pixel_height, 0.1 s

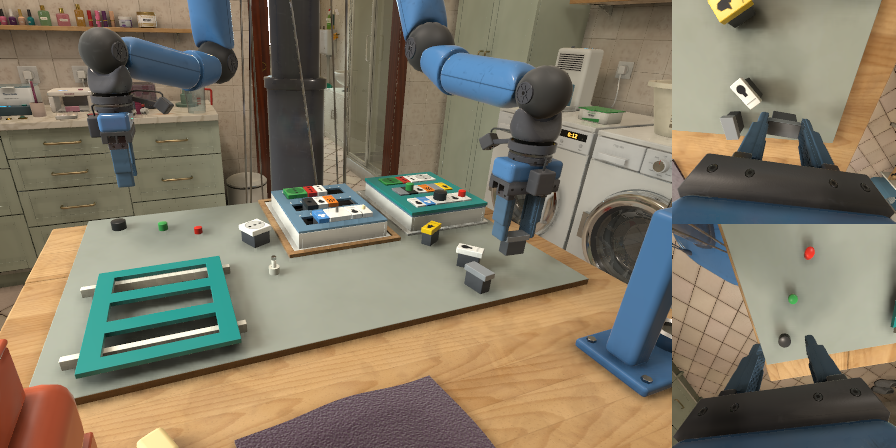R -400 263 789, 0 100 0, 34 0 -94, 58. L 306 299 648, 0 100 0, 96 0 27, 43. Base. Camera 386, 1 41 91, 100 -2 0

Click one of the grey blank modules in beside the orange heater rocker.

R126174123 L495206119500508500488 B500500500
